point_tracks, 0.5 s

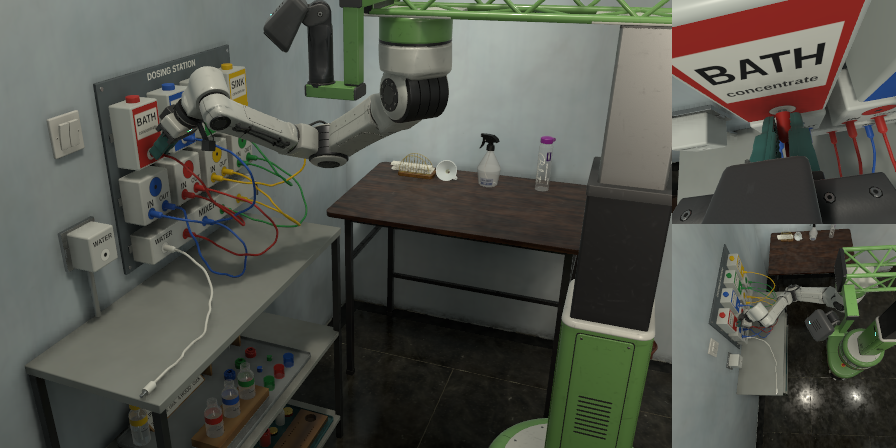R -416 -173 1597, -63 55 55, 41 -38 83, 14. Base. Camera 842, -2 -91 -40
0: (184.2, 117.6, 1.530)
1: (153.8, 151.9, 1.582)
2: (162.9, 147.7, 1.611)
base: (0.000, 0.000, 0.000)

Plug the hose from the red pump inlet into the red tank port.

0: (178.1, 118.2, 1.538)
1: (148.6, 149.8, 1.596)
2: (154.0, 147.3, 1.613)
